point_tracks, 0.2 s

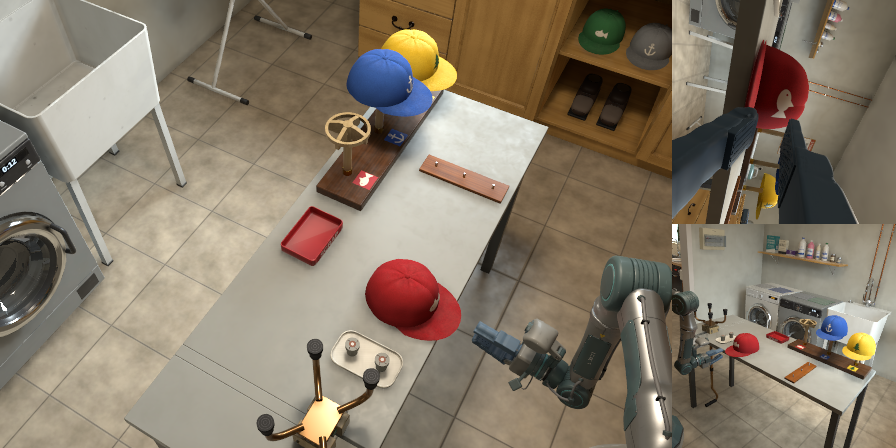R 348 256 1530, -83 -48 28, 6 -58 -81, 26. Base. Camera 1422, 0 -61 -80
0: (524.6, 355.8, 1.496)
1: (476.8, 333.3, 1.548)
2: (481.5, 324.8, 1.511)
base: (0.000, 0.000, 0.000)

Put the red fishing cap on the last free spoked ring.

0: (524.1, 357.1, 1.501)
1: (476.5, 334.6, 1.554)
2: (481.1, 326.2, 1.517)
